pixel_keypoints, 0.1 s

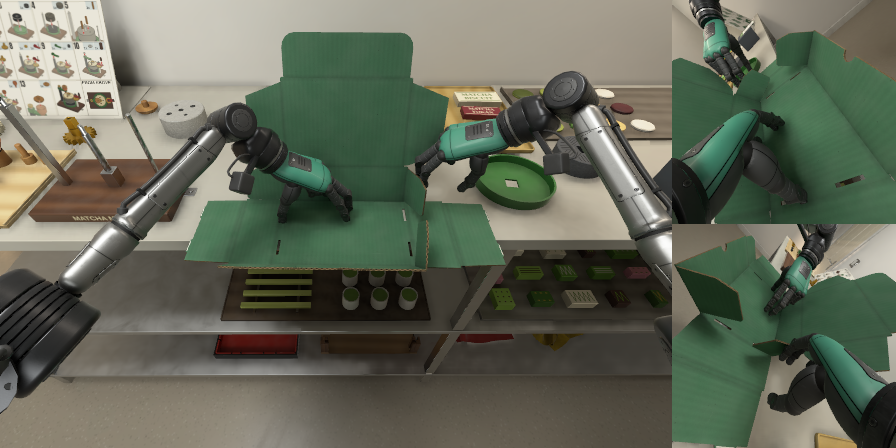R 200 -77 599, -6 51 86, -98 -19 4, 54, tips 15 12 124, 23 80 126, 7 82 125, -10 40 67, -21 39 60. L -40 -15 608, 3 65 76, -100 8 -3, 96, tips 15 14 122, 24 -106 124, 6 -106 125, -10 -40 66, -21 -39 60. Base. Head 0 41. Camera 1304, 0 -67 -74

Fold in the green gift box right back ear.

R616363488616436496573431494t500500500i501501500m500500500r500500500l500499499 L474428532449502523505498525t496494501i500500500m503504502r501500500l500500500
